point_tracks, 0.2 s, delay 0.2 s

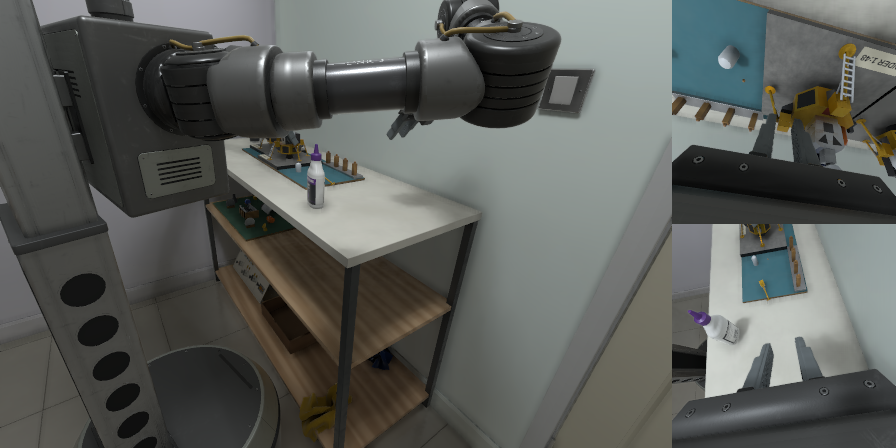R 154 -228 787, -38 43 82, 81 -28 52, 31. L -160 -308 1163, 40 66 63, -55 -38 75, 22. Camera 1146, 4 -90 -43
0: (426.4, 94.9, 0.688)
1: (389.4, 132.9, 0.774)
2: (404.0, 130.3, 0.800)
10: (274.8, 110.6, 1.087)
11: (289.2, 138.5, 1.179)
12: (294.3, 140.6, 1.147)

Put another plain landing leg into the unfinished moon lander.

0: (426.4, 94.9, 0.689)
1: (389.4, 132.9, 0.774)
2: (404.0, 130.3, 0.800)
10: (275.9, 105.7, 1.082)
11: (289.4, 134.7, 1.173)
12: (294.5, 136.7, 1.142)
